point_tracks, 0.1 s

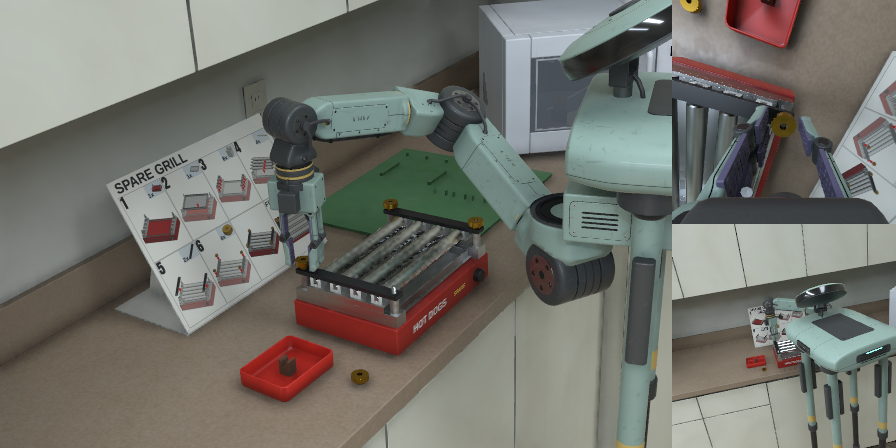R -58 54 1695, 7 90 42, -94 -8 32, 36. Base. Camera 894, -7 -90 -42
0: (295.7, 190.7, 1.644)
1: (316.9, 255.7, 1.686)
2: (286.9, 252.9, 1.704)
base: (0.000, 0.000, 0.000)

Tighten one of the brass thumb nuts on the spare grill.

0: (295.6, 191.1, 1.644)
1: (317.6, 252.7, 1.697)
2: (285.7, 256.9, 1.691)
